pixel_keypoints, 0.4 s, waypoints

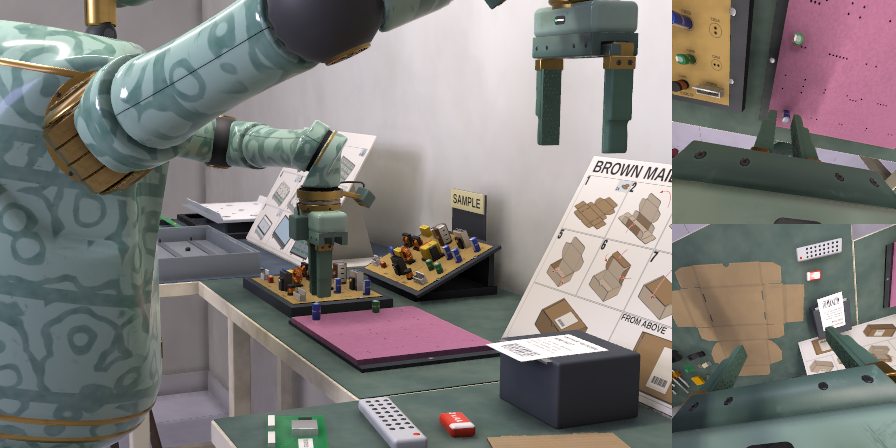R 228 -82 936, 0 99 14, -28 -14 95, 110. L -24 97 1522, 0 99 15, 37 14 -92, 21. Base. Camera 374, 0 -99 -14

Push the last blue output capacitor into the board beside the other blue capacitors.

R745174500 L480484495484604495475596495 B500500500
